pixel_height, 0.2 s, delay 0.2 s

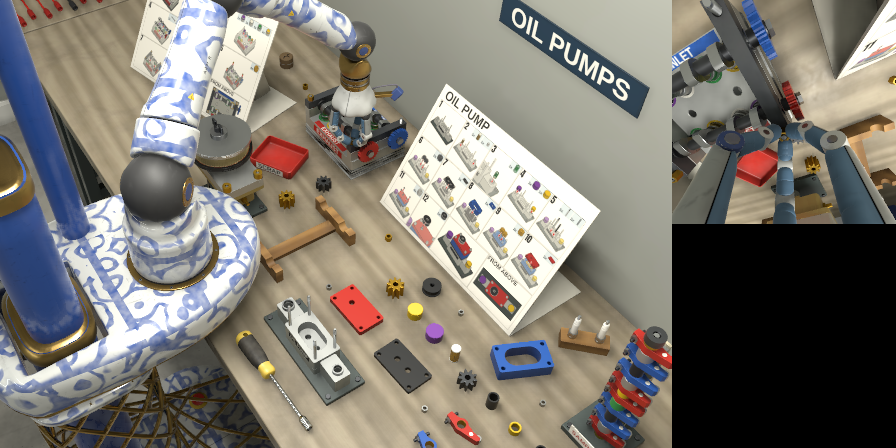R 42 1121 1255, -1 100 1, -38 0 -92, 7, tips 0 -12 146, 11 4 146, -8 7 146. Base. Camera 1236, 0 74 67, 100 -1 0

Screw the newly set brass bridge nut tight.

R352137115500504500493t500500500i501500500m499500500 B500500500
